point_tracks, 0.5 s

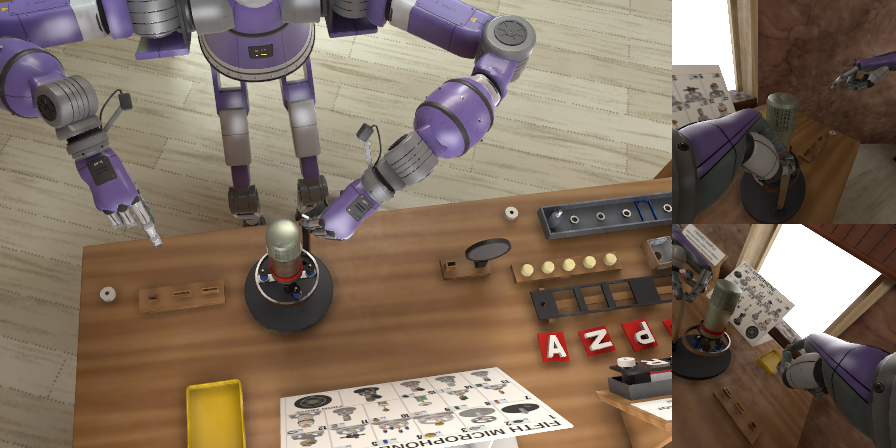R -337 -5 1013, 7 62 78, 48 67 -57, 0, tips 33 78 95, 29 109 121, 5 40 64, -10 38 59. L -50 -7 1077, -63 16 76, 40 -77 50, 0, tips 17 -38 124, 18 -53 126, 6 -45 63, -10 -43 56. Base. Camera 1147, 3 -46 -89
0: (111.3, 171.6, 0.919)
1: (135.4, 216.1, 1.019)
2: (138.9, 223.8, 1.008)
3: (0.033, 0.078, 0.095)
4: (0.029, 0.109, 0.121)
5: (0.005, 0.040, 0.064)
6: (-0.010, 0.038, 0.059)
10: (350.6, 207.5, 0.987)
11: (309.4, 215.1, 1.082)
12: (304.8, 223.6, 1.072)
13: (0.017, -0.038, 0.124)
14: (0.018, -0.053, 0.126)
15: (0.006, -0.045, 0.063)
16: (-0.010, -0.043, 0.056)
base: (0.000, 0.000, 0.000)

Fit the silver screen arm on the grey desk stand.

4: (0.029, 0.110, 0.121)
6: (-0.010, 0.037, 0.060)
10: (349.4, 209.8, 0.991)
11: (308.8, 216.8, 1.087)
12: (304.0, 225.4, 1.077)
13: (0.019, -0.052, 0.119)
14: (0.019, -0.039, 0.120)
